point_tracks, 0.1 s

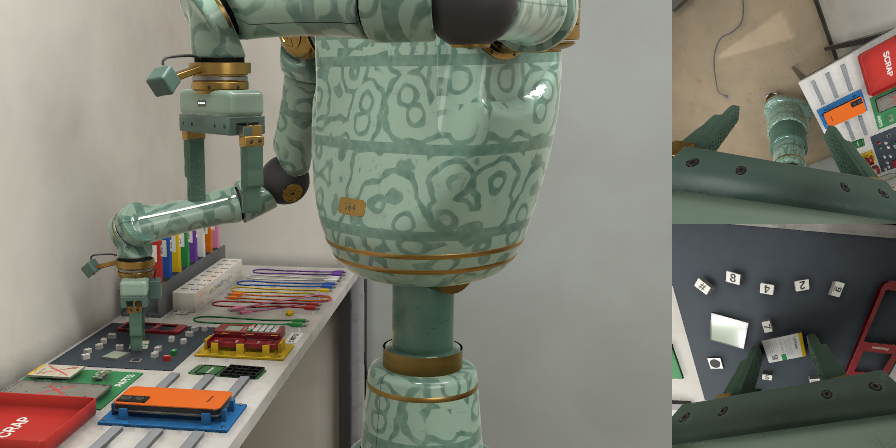R -364 212 1750, 0 99 16, -13 -16 98, 58. L -130 -32 1091, 0 99 16, -61 -12 78, 110. Base. Camera 503, 0 -99 -16
0: (134.7, 274.5, 1.731)
1: (135.2, 344.4, 1.711)
2: (138.5, 332.7, 1.788)
10: (219.2, 89.6, 1.072)
11: (193.5, 189.8, 1.142)
12: (252.6, 201.4, 1.040)
base: (0.000, 0.000, 0.000)

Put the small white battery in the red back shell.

0: (134.6, 274.6, 1.731)
1: (135.3, 343.5, 1.717)
2: (138.1, 333.7, 1.782)
10: (219.2, 89.7, 1.072)
11: (193.4, 189.9, 1.141)
12: (252.6, 201.4, 1.040)
